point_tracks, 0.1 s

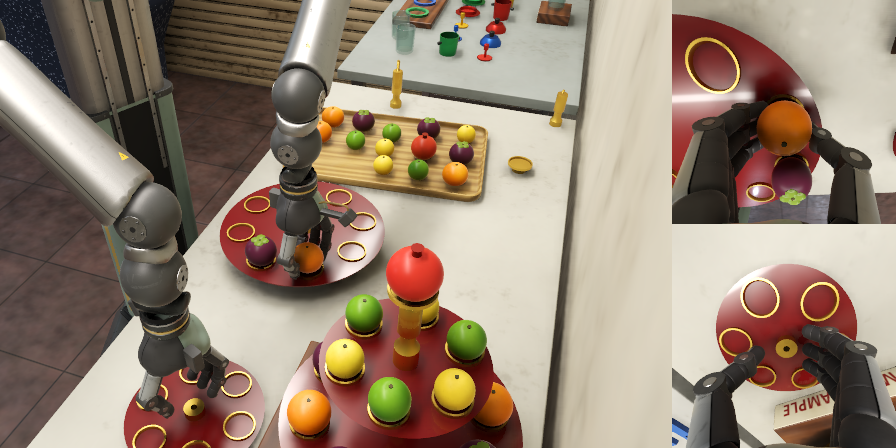R -214 240 877, 0 77 63, 67 -47 58, 43, tips 0 -32 145, 23 29 146, 0 29 146, -23 29 146. L -57 61 1065, 1 78 63, -45 56 -69, 41, tips 0 29 145, 23 -26 145, 0 -29 147, -23 -26 146. Base. Camera 1585, 0 -78 -63
0: (169.8, 336.3, 0.801)
1: (165.8, 406.2, 0.859)
2: (201.7, 378.1, 0.895)
3: (0.000, -0.032, 0.145)
4: (0.023, 0.029, 0.146)
5: (0.000, 0.029, 0.146)
6: (-0.023, 0.029, 0.146)
10: (298.7, 202.7, 0.990)
11: (293.0, 269.1, 1.044)
12: (310.2, 247.9, 1.086)
13: (0.000, 0.029, 0.145)
14: (0.023, -0.026, 0.145)
15: (0.000, -0.029, 0.147)
16: (-0.023, -0.026, 0.146)
base: (0.000, 0.000, 0.000)

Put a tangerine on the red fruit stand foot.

0: (170.4, 337.2, 0.801)
1: (166.3, 407.1, 0.858)
2: (202.1, 379.0, 0.895)
3: (0.000, -0.031, 0.145)
4: (0.023, 0.029, 0.147)
5: (0.000, 0.029, 0.147)
6: (-0.023, 0.029, 0.147)
10: (299.7, 205.0, 0.993)
11: (292.9, 271.2, 1.047)
12: (310.6, 249.7, 1.090)
13: (0.000, 0.030, 0.145)
14: (0.023, -0.028, 0.147)
15: (0.000, -0.031, 0.147)
16: (-0.023, -0.028, 0.146)
